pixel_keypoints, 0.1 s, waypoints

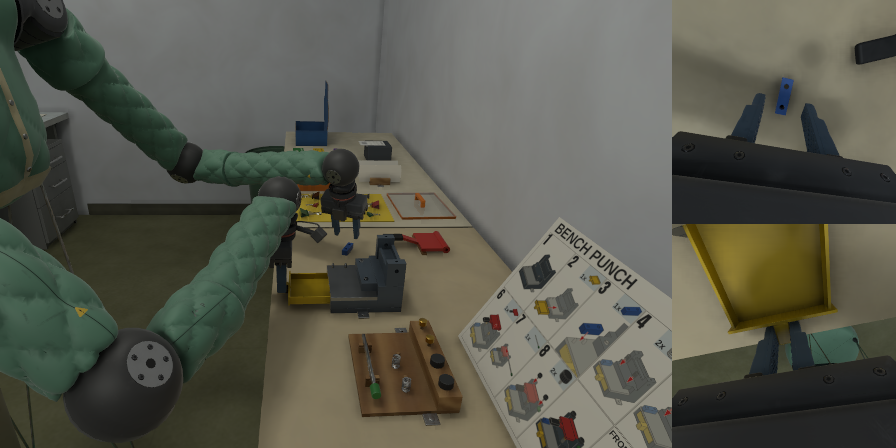R -122 136 1003, -3 91 41, 9 41 -91, 15. L 29 21 1193, 8 74 66, 94 17 -31, 44. Base. Camera 1349, 3 -91 -41

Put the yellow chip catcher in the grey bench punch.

R457516501458583495458591508 L506458500521513499499507500 B500501500
